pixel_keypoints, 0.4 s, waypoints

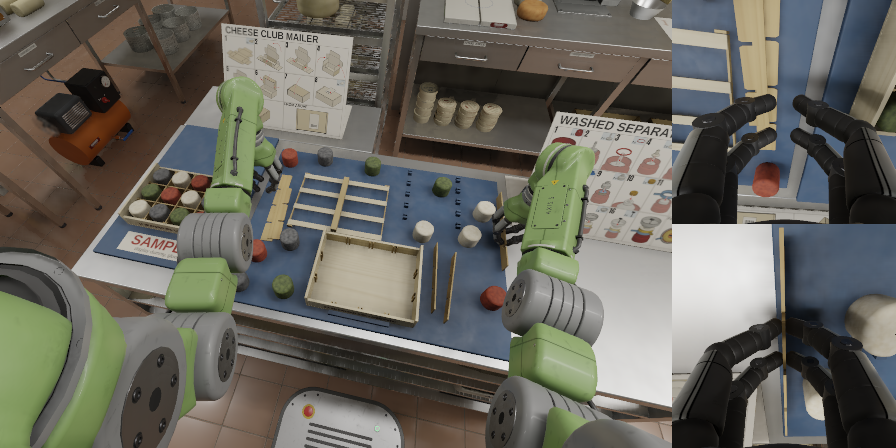R 436 29 799, 0 56 83, -98 -18 12, 0, tips 18 -7 147, 18 8 148, -18 8 147, -18 -8 147. L -192 -109 829, 0 56 83, -99 -10 7, 14, tips 18 15 147, 18 -15 146, -18 -15 147, -18 15 147. Base. Head 12 56. Camera 722, 0 -56 -83

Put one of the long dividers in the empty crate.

R691471493t500523486i500466477m500468478r500533477 L419384501421435501436437500t500506500i500494500m500493500r500506500 B500500500 E501500
